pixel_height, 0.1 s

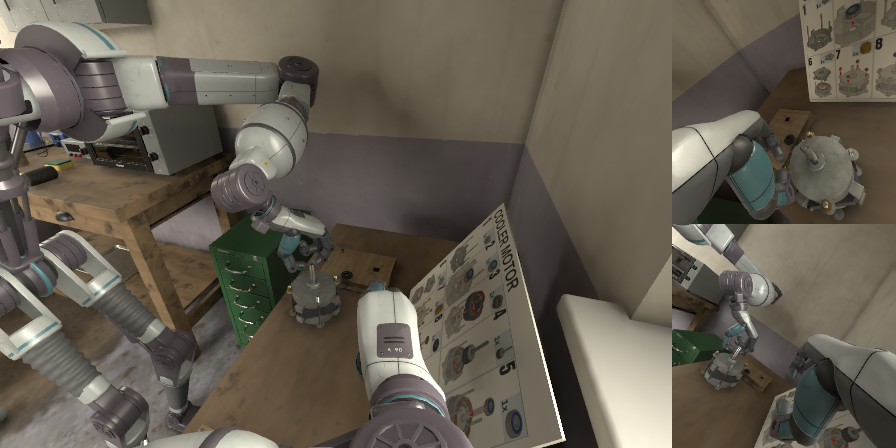R 46 366 295, 7 82 56, 10 -57 82, 19, tips 24 31 133, 25 86 135, 8 54 93. L -84 455 577, 0 100 -2, -86 -2 -51, 3, tips 24 -41 133, 27 -75 135, 9 -54 87. Base. Camera 535, -2 51 86, 100 4 0

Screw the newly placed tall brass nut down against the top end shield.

R378337169t500499500i500500500m500501500 L307267079502441500500t500499500i500501500m500500505 B500500500
